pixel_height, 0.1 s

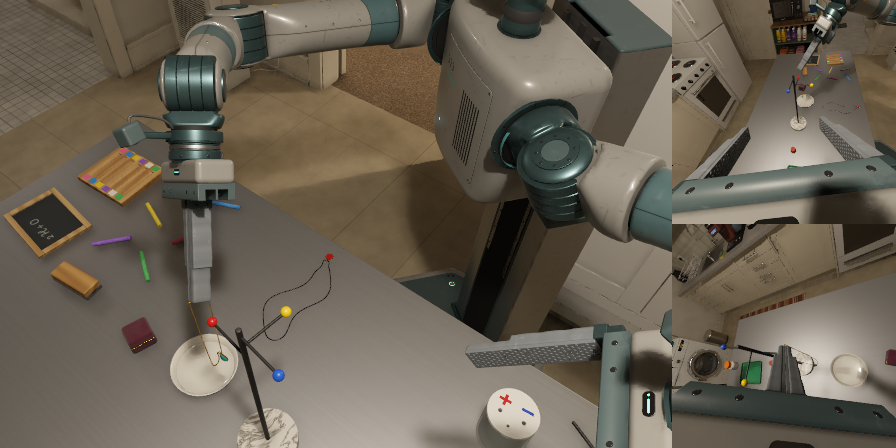R -176 582 390, 0 72 -70, -58 57 58, 0. L 112 470 180, -72 64 26, 37 5 93, 128. Camera 919, 0 76 65, 100 0 0

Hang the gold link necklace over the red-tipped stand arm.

R210302337500500500501 L466421448500500500500
